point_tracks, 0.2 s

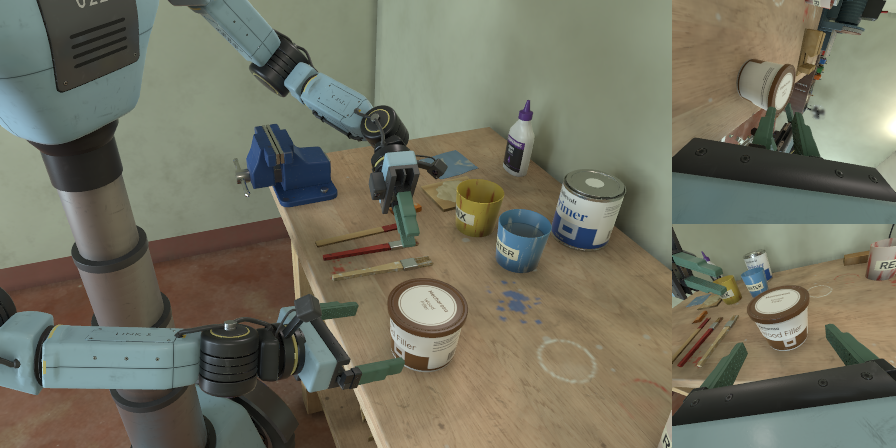R 48 156 765, 84 -2 54, 48 51 -72, 110. L 115 16 859, 14 85 -50, 5 -51 -86, 24. Camera 650, -1 -81 -58
0: (293.4, 347.5, 0.699)
1: (346.4, 306.4, 0.811)
2: (395.3, 367.9, 0.718)
10: (393.7, 171.0, 0.919)
11: (411.1, 225.9, 0.840)
12: (406.4, 239.9, 0.878)

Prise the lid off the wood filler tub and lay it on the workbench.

0: (296.1, 349.0, 0.704)
1: (348.5, 308.0, 0.816)
2: (397.3, 369.2, 0.722)
10: (393.8, 171.0, 0.919)
11: (411.1, 225.9, 0.840)
12: (406.5, 239.9, 0.878)
